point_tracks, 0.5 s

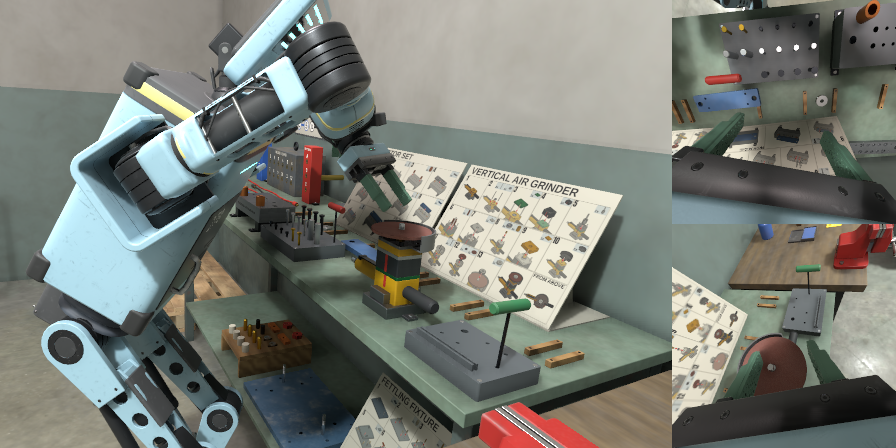R 112 -44 954, 53 82 -24, -63 18 -76, 62. L 8 -196 1429, -5 97 25, -18 -25 95, 106. Base. Camera 407, 7 -97 -24
0: (359.8, 150.7, 0.983)
1: (405.0, 196.9, 0.985)
2: (381.8, 203.3, 0.923)
10: (340.2, 111.1, 1.400)
11: (334.1, 151.6, 1.489)
12: (342.1, 157.0, 1.370)
base: (0.000, 0.000, 0.000)

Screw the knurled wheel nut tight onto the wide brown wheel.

0: (357.7, 144.6, 0.957)
1: (402.1, 193.8, 0.963)
2: (378.0, 200.2, 0.901)
10: (339.2, 116.0, 1.410)
11: (330.0, 156.0, 1.495)
12: (344.3, 161.7, 1.385)
